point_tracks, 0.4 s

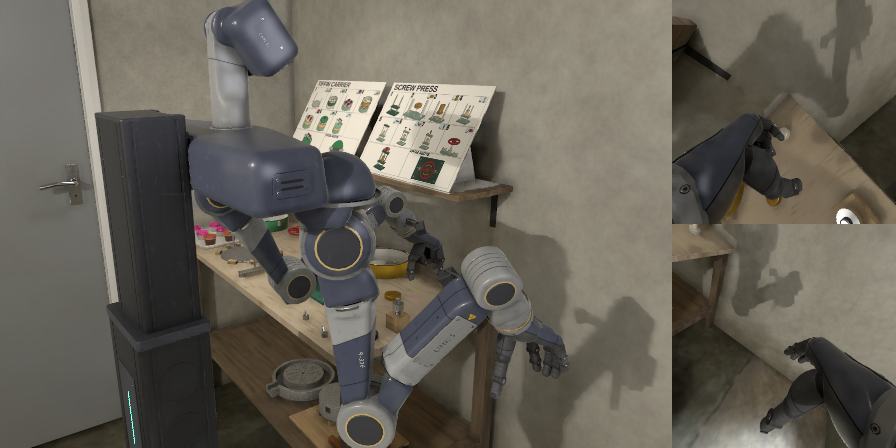R 297 250 894, 1 96 28, 80 -17 57, 96, tips 15 -12 123, 21 106 124, 4 106 125, -13 107 122, -28 104 102. L 232 128 1444, -2 94 35, -90 14 -42, 44, tips 15 -7 124, 15 -87 125, 6 -44 74, -10 -40 66, -21 -39 59. Base. Camera 656, -1 -96 -28
0: (524.8, 309.2, 0.861)
1: (495.5, 389.3, 0.861)
2: (539.4, 365.5, 0.928)
3: (0.015, -0.012, 0.123)
4: (0.021, 0.106, 0.124)
5: (0.004, 0.106, 0.125)
6: (-0.013, 0.107, 0.122)
7: (-0.028, 0.104, 0.102)
10: (427.4, 229.2, 1.402)
11: (413.5, 274.1, 1.431)
12: (433.8, 269.9, 1.457)
13: (0.015, -0.007, 0.124)
14: (0.015, -0.087, 0.125)
15: (0.006, -0.044, 0.074)
16: (-0.010, -0.040, 0.066)
17: (-0.021, -0.039, 0.059)
base: (0.000, 0.000, 0.000)

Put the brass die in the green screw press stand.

0: (524.7, 309.3, 0.861)
1: (495.5, 389.5, 0.861)
2: (539.4, 365.6, 0.928)
10: (407.1, 236.3, 1.483)
11: (393.5, 277.6, 1.519)
12: (414.4, 273.8, 1.542)
13: (0.015, -0.005, 0.124)
14: (0.015, -0.089, 0.125)
15: (0.006, -0.044, 0.075)
17: (-0.021, -0.039, 0.060)
